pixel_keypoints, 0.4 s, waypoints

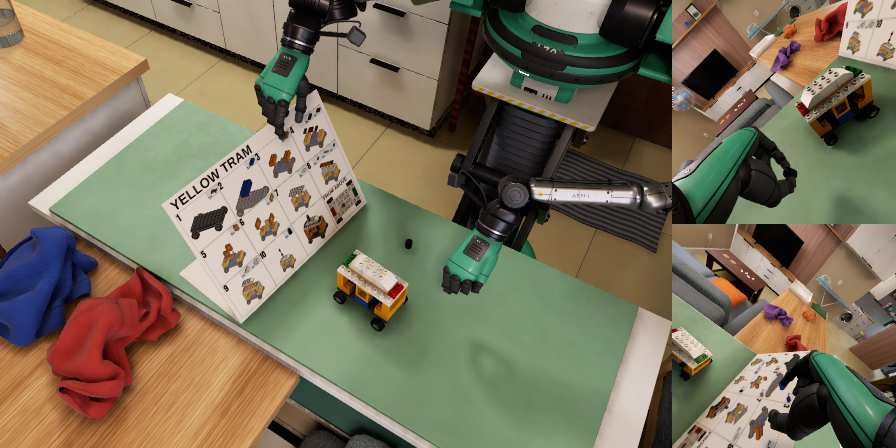R -85 -183 1016, -1 62 78, -53 66 -53, 23, tips 15 20 124, 15 73 126, 7 44 74, -10 40 66, -21 39 60. L 229 119 1066, -1 62 78, 64 -59 48, 4, tips 15 -33 124, 16 -58 125, 7 -45 63, -10 -43 56, -22 -42 51. Base. Camera 1017, 0 -62 -78

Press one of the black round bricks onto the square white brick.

R449272501461341502446363499t500500500i500500500m500500500r500500500l500500499 L601491441593547446589556448t501486496i502513495m500500500r500500500l500500500 B500500500
